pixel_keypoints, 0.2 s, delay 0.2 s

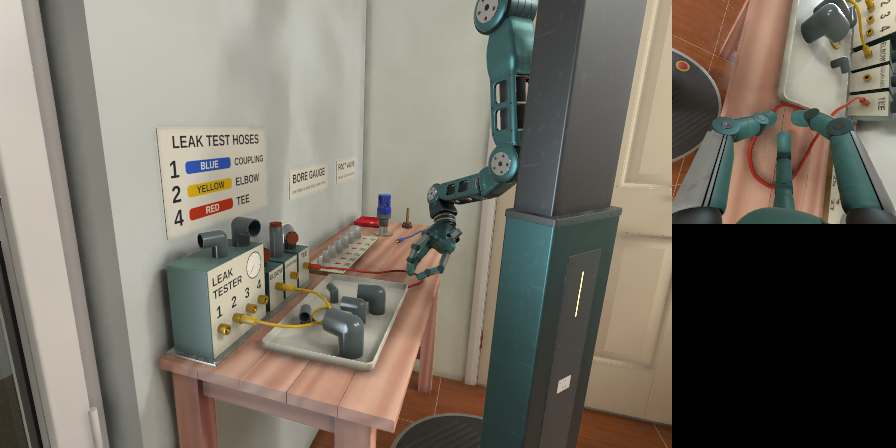R 212 125 1037, -63 74 -23, -74 -50 44, 21, tips 0 -19 153, 16 9 152, -17 10 153. Base. Camera 1211, 1 -97 -24

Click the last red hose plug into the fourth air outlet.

R599523490585584492568571493t500500500i500500500m500500500 B500500500
